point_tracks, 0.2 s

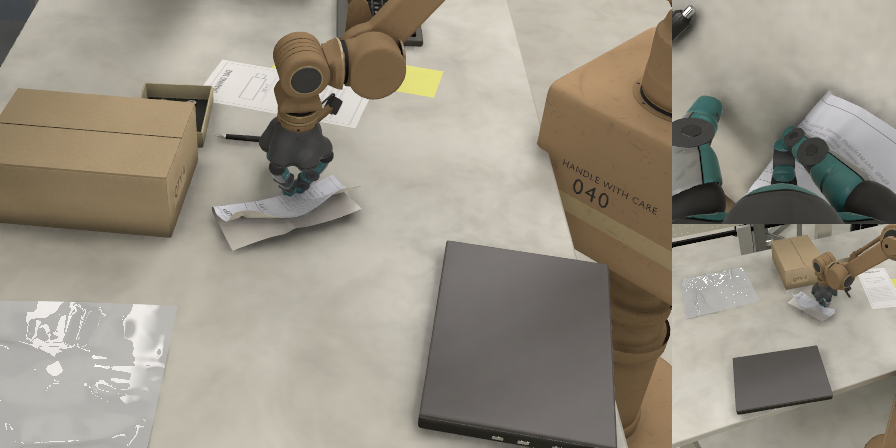R -66 -65 1503, -8 72 69, 44 65 -62, 43, tips 0 -77 120, 8 5 119, -8 5 119. Camera 910, 4 -78 -62
0: (296.5, 119.6, 1.420)
1: (284.2, 168.5, 1.523)
2: (300.8, 193.7, 1.484)
3: (0.000, -0.077, 0.120)
4: (0.008, 0.005, 0.119)
5: (-0.008, 0.005, 0.119)

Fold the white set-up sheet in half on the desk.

0: (295.7, 121.8, 1.422)
1: (285.2, 173.2, 1.520)
2: (297.7, 192.5, 1.491)
4: (0.003, 0.001, 0.115)
5: (-0.010, 0.006, 0.120)
